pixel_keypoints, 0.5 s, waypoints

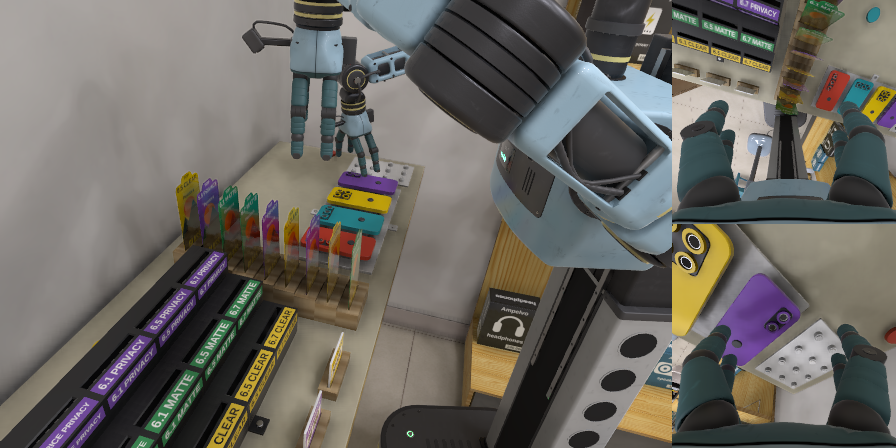R 54 -167 1199, 9 80 60, -49 -49 72, 112, tips 19 -64 131, 19 64 132, -19 64 132, -19 -64 131. L -31 -129 636, -6 85 53, -1 -53 85, 112, tips 19 66 131, 19 -66 131, -19 -66 131, -19 66 131. Base. Camera 568, 7 -84 -53

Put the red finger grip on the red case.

R509325546518400551506380529t500522500i500479500m500479500r500522500 L481221500 B500500500
